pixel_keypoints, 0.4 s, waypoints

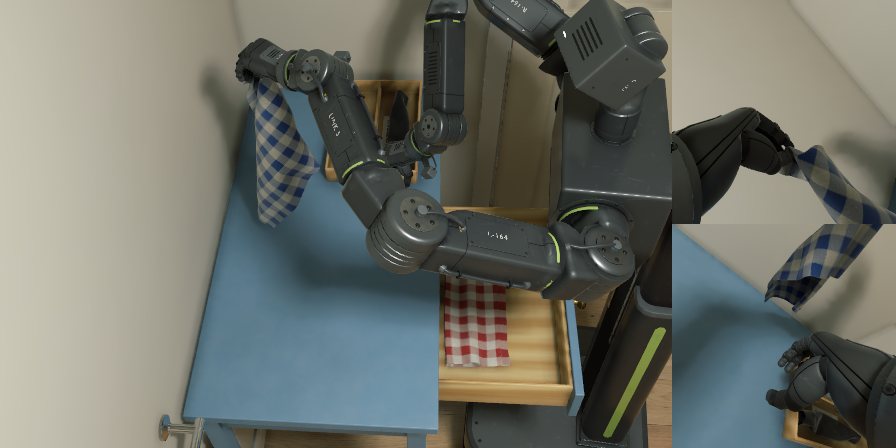R 117 -83 1601, 8 60 79, -95 -20 24, 34, tips 13 16 104, 18 62 105, 4 63 105, -10 63 102, -23 65 92. L -138 -267 1362, -36 24 90, 68 73 8, 0, tips 13 -38 102, 18 -48 105, 3 -47 104, -11 -43 102, -23 -45 92. Base. Camera 2154, -8 -60 -79

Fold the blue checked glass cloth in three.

R554379501566441501544435500t500501500r500500500l500500500 L448208514432259514425247514t502489495i499510497m500501499r500500500l500500500 B502501523
